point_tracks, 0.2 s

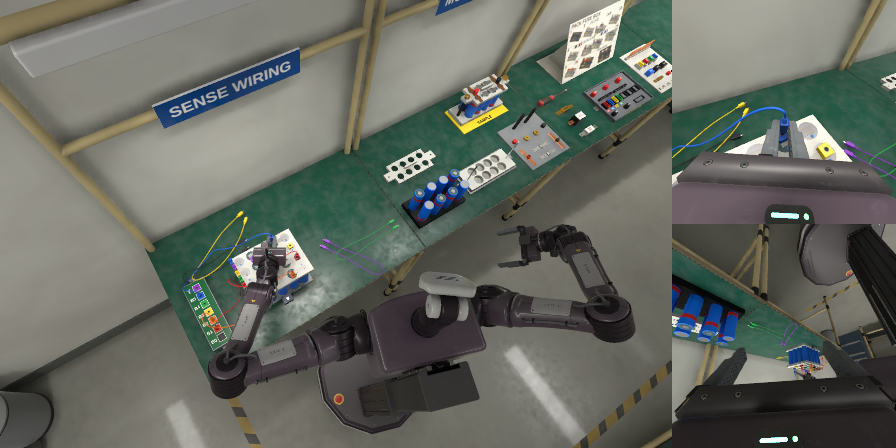R 581 88 1410, -71 21 67, -13 90 -42, 110. L -235 58 1469, -6 -57 82, 100 1 8, 11. Base. Camera 1560, 7 -42 -91
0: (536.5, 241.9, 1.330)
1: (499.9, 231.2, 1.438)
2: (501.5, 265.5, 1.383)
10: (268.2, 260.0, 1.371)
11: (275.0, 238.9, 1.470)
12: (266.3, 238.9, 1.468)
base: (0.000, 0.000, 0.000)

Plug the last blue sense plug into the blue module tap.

0: (535.7, 241.0, 1.332)
1: (499.1, 230.5, 1.439)
2: (500.8, 264.7, 1.385)
10: (268.4, 261.1, 1.387)
11: (273.9, 241.5, 1.490)
12: (268.4, 241.5, 1.488)
